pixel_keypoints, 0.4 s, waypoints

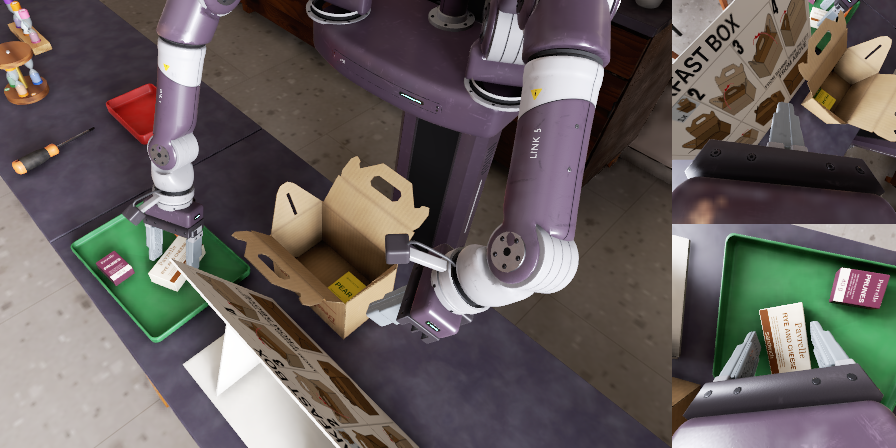R -304 65 995, -15 85 50, -93 -30 23, 71. L 57 111 661, -57 36 74, 34 -72 61, 0. Base. Camera 1624, 2 -65 -76

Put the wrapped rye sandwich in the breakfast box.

R338478508357570508319549507 L613591500546619502541642498 B500500500
